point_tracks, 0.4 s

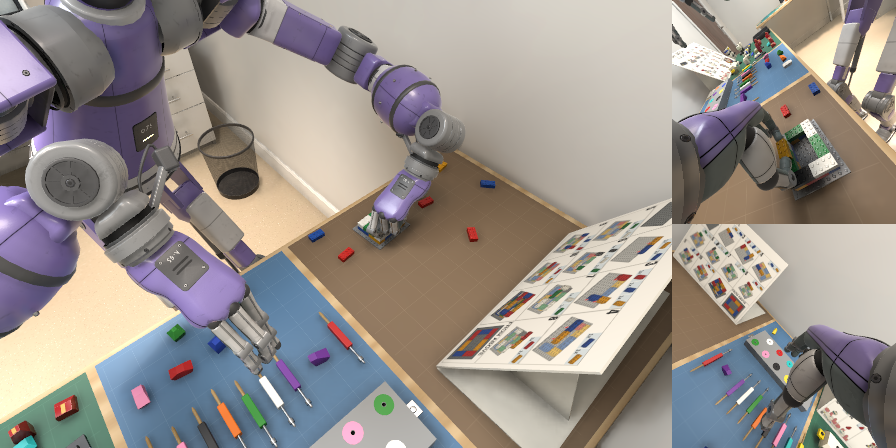R -124 116 478, 4 66 75, 85 37 -37, 96, tips 15 -12 123, 21 106 124, 4 106 125, -13 107 122. L 107 11 833, 3 66 75, 72 -54 44, 16, tips 16 -25 106, 17 -67 108, 7 -45 63, -10 -43 56. Base. Camera 655, -4 -66 -75
0: (201.3, 261.0, 0.389)
1: (194.5, 299.7, 0.500)
2: (268.7, 344.7, 0.457)
3: (0.015, -0.012, 0.123)
4: (0.021, 0.106, 0.124)
5: (0.004, 0.106, 0.125)
6: (-0.013, 0.107, 0.122)
10: (391.5, 185.9, 0.743)
11: (392.8, 223.5, 0.841)
12: (381.2, 233.0, 0.825)
13: (0.016, -0.025, 0.106)
14: (0.017, -0.067, 0.108)
15: (0.007, -0.045, 0.063)
16: (-0.010, -0.043, 0.056)
base: (0.000, 0.000, 0.000)

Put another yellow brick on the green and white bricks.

0: (201.5, 261.1, 0.389)
1: (194.6, 299.8, 0.500)
2: (268.9, 344.7, 0.457)
10: (391.6, 184.3, 0.740)
11: (390.5, 224.1, 0.835)
12: (383.6, 229.7, 0.826)
13: (0.016, -0.032, 0.104)
14: (0.018, -0.058, 0.104)
